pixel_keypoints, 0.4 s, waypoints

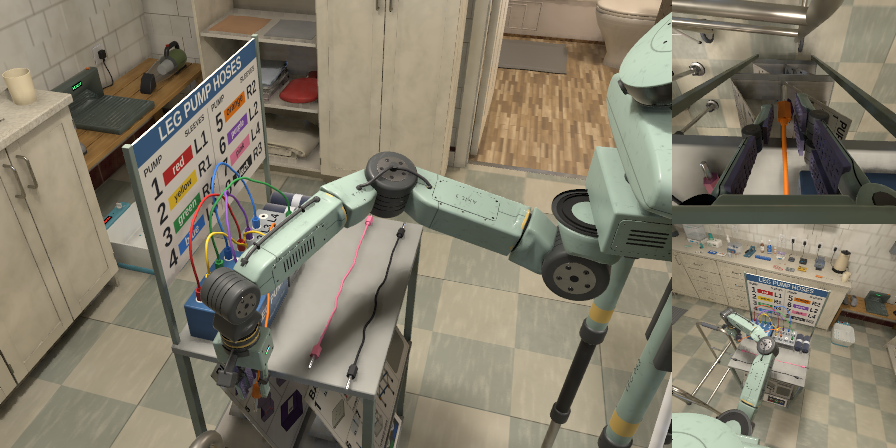R -147 291 1058, 6 74 67, -96 -14 23, 24. Camera 858, -1 -80 -60

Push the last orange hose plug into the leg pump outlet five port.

R408679501427742502410736499
